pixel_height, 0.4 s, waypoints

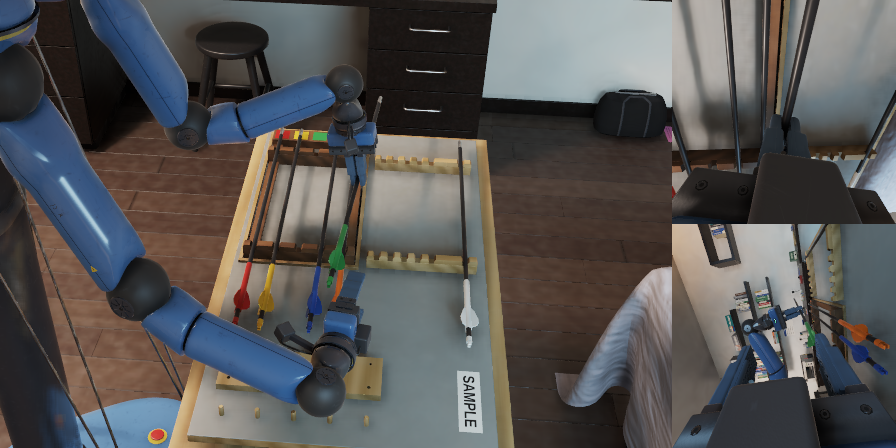R 47 1032 1145, 24 1 97, 0 100 -1, 70. L 63 1090 1582, 15 99 -2, 97 -16 -17, 8. Base. Camera 1229, 1 61 79, 100 -1 0

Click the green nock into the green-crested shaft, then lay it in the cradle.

R354296197500500500500 L315196101500492501492 B500500500
